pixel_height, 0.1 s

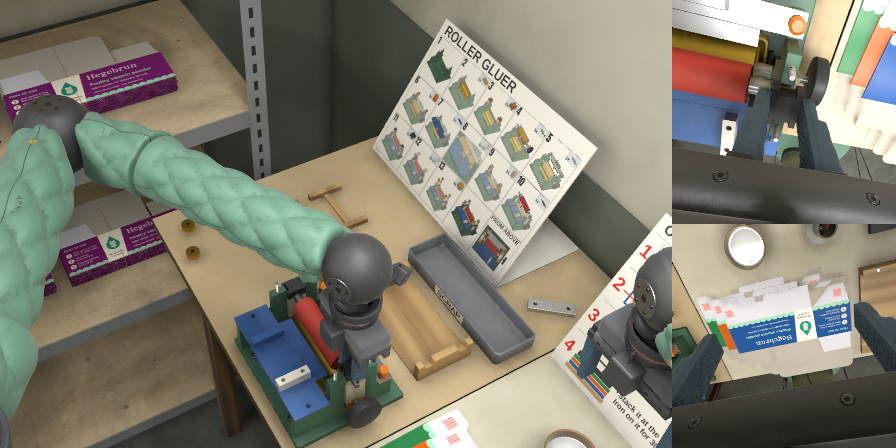R 335 800 476, 0 100 0, 49 0 -87, 110. L 36 970 645, 0 100 0, 49 0 -87, 24. Base. Camera 1103, 1 73 69, 100 -1 0

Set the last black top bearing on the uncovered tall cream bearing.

R623407303 L351365127500500500476
